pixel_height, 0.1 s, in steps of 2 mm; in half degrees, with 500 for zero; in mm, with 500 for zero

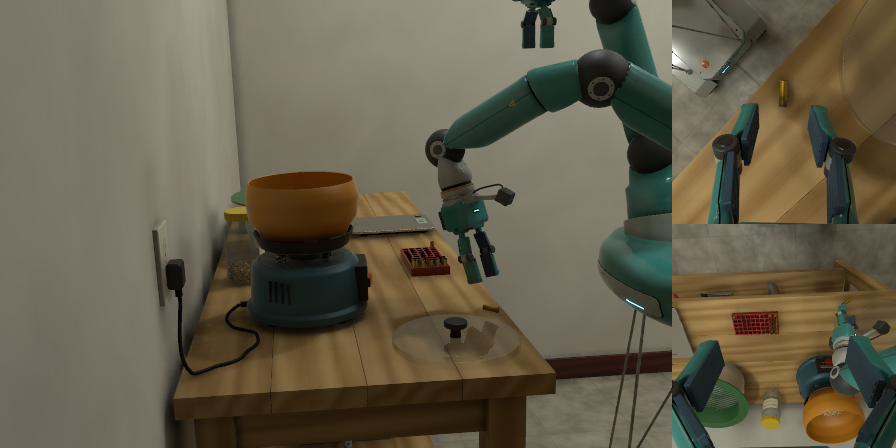R 392 12 1475, 0 100 0, 6 0 -100, 96. L 247 400 1275, 24 94 -24, -71 0 -71, 42. Camera 1331, -1 23 97, 100 4 0

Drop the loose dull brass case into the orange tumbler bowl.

L485282455500500500485
